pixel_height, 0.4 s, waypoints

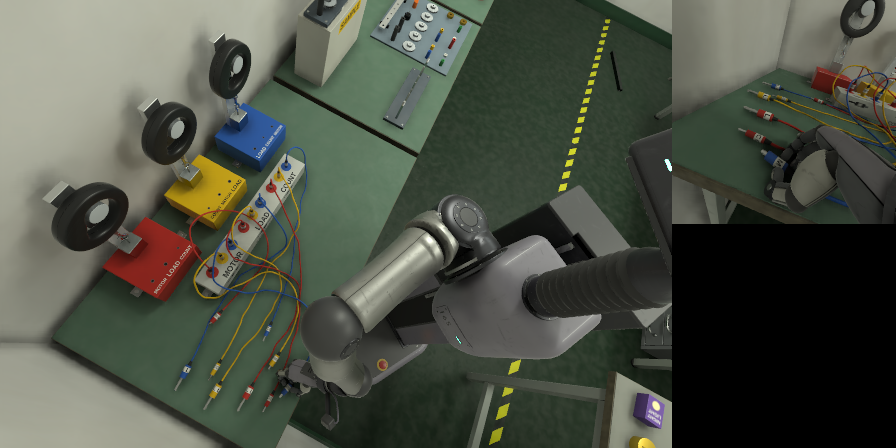R 32 893 -89, -32 85 -43, -81 -1 59, 5, tips 15 27 90, 15 53 92, 5 36 62, -9 34 55. Base. Camera 891, 16 92 36, 99 -17 0

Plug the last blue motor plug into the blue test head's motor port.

R287387000500500500501t499496500i501493500m500500500r500500500 B500500500
